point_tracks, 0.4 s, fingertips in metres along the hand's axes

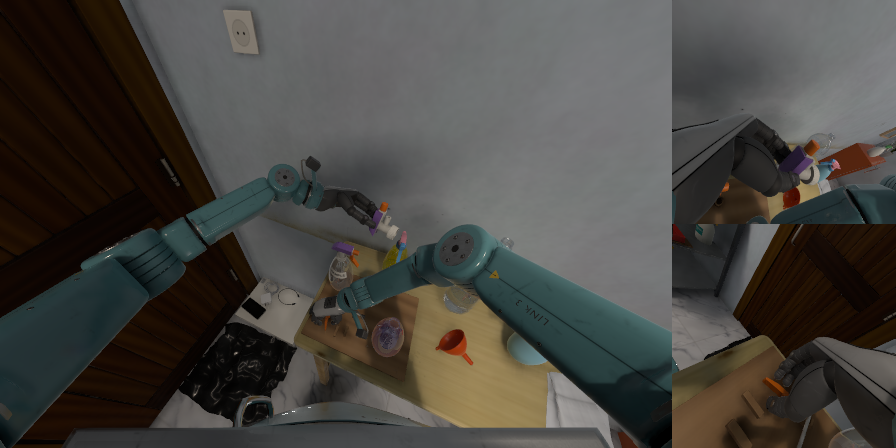R -29 305 704, 0 70 72, -99 -12 12, 26, tips 15 27 124, 24 67 125, 6 68 125. L 89 -10 517, 75 62 -24, -51 31 -80, 17, tips 12 -28 125, 21 -60 125, 5 -61 126. Base. Head 0 46. Camera 741, 0 -70 -72
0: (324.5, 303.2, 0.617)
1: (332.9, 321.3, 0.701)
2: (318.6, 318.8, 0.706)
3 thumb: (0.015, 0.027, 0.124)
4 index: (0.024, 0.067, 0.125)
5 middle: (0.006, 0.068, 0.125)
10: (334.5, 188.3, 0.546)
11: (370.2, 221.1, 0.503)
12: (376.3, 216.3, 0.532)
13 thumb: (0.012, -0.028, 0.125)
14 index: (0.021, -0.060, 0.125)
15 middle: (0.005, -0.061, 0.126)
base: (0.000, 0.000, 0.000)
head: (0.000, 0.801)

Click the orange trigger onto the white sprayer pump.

0: (324.4, 303.2, 0.617)
1: (330.8, 320.9, 0.702)
2: (320.7, 319.1, 0.705)
3 thumb: (0.015, 0.033, 0.124)
4 index: (0.024, 0.059, 0.125)
5 middle: (0.007, 0.061, 0.125)
10: (334.5, 188.3, 0.546)
11: (371.5, 220.1, 0.509)
12: (375.1, 217.2, 0.526)
13 thumb: (0.014, -0.049, 0.118)
14 index: (0.020, -0.048, 0.121)
15 middle: (0.005, -0.052, 0.123)
